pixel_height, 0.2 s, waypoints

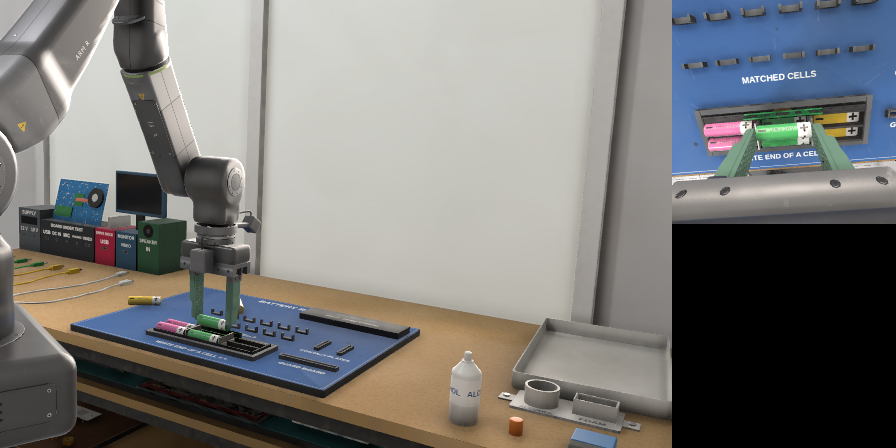R -190 308 1071, 0 100 0, 87 0 -49, 62. Base. Camera 368, 1 14 99, 100 -5 0

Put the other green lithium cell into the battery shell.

R213321045500501500510 B500500500
